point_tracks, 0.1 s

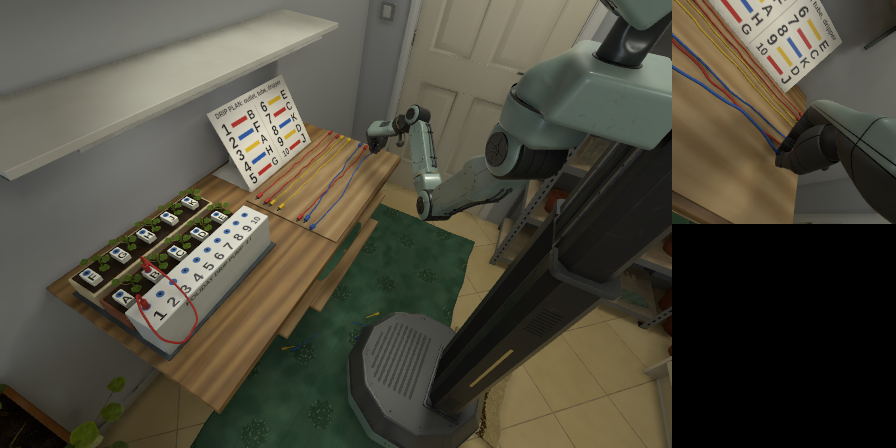R 161 -311 1370, -6 49 87, -87 -46 19, 0, tips 17 50 149, 22 62 150, 8 54 76, -13 51 68. Base. Camera 1613, 9 -69 -72
0: (378.1, 128.1, 1.265)
1: (375.2, 150.1, 1.368)
2: (371.0, 148.2, 1.372)
3: (0.017, 0.050, 0.149)
4: (0.022, 0.062, 0.150)
5: (0.008, 0.054, 0.076)
6: (-0.013, 0.051, 0.068)
base: (0.000, 0.000, 0.000)

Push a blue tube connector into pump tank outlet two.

0: (379.5, 130.6, 1.295)
1: (376.5, 151.8, 1.398)
2: (372.4, 149.9, 1.401)
3: (0.021, 0.067, 0.143)
4: (0.025, 0.046, 0.144)
5: (0.008, 0.054, 0.075)
6: (-0.013, 0.051, 0.067)
